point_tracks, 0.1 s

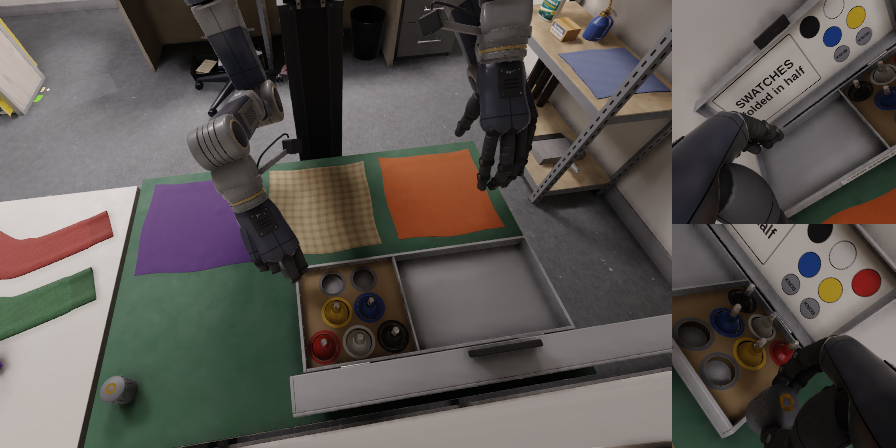R -85 70 588, 6 59 81, 54 66 -52, 33, tips 15 21 124, 24 70 125, 6 69 125, -10 43 56, -22 42 51. L 222 -111 523, 1 53 85, -14 -84 53, 96, tips 15 12 123, 21 -106 124, 4 -106 125, -13 -107 122, -28 -104 102. Base. Camera 638, -1 -54 -84
0: (274.5, 222.6, 0.491)
1: (281.6, 251.3, 0.602)
2: (295.4, 272.3, 0.574)
3: (0.015, 0.021, 0.124)
4: (0.024, 0.070, 0.125)
5: (0.006, 0.069, 0.125)
6: (-0.010, 0.043, 0.056)
7: (-0.022, 0.042, 0.051)
10: (504.1, 88.8, 0.422)
11: (459.5, 129.9, 0.554)
12: (485.7, 181.9, 0.492)
13: (0.015, 0.012, 0.123)
14: (0.021, -0.106, 0.124)
15: (0.004, -0.106, 0.125)
16: (-0.013, -0.107, 0.122)
17: (-0.028, -0.104, 0.102)
base: (0.000, 0.000, 0.000)

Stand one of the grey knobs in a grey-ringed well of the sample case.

0: (295.6, 221.9, 0.491)
1: (300.4, 253.9, 0.598)
2: (312.2, 268.3, 0.578)
3: (0.016, 0.033, 0.122)
4: (0.023, 0.064, 0.124)
5: (0.006, 0.065, 0.124)
6: (-0.010, 0.044, 0.056)
7: (-0.021, 0.041, 0.051)
